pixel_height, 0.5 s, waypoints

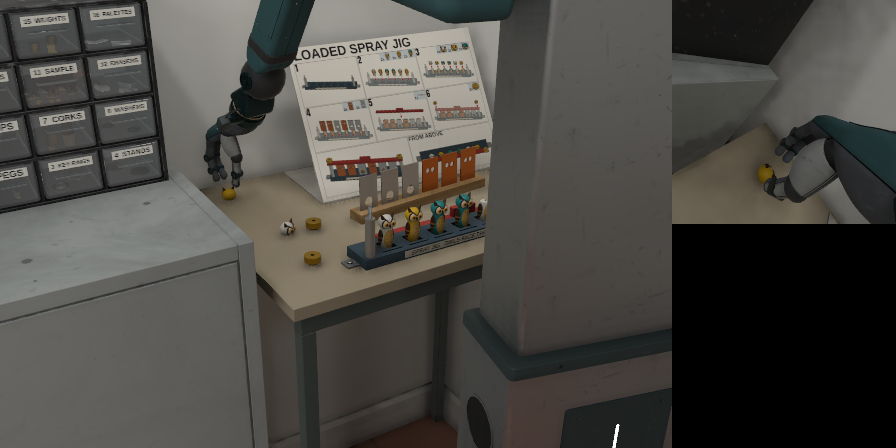R -217 505 1319, 1 100 1, -69 0 73, 34, tips 15 22 125, 24 71 126, 6 71 126. Base. Camera 551, -1 42 91, 100 2 0

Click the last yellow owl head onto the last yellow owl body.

R228189018500500500499t500500500i500500500m500500500 B500500500
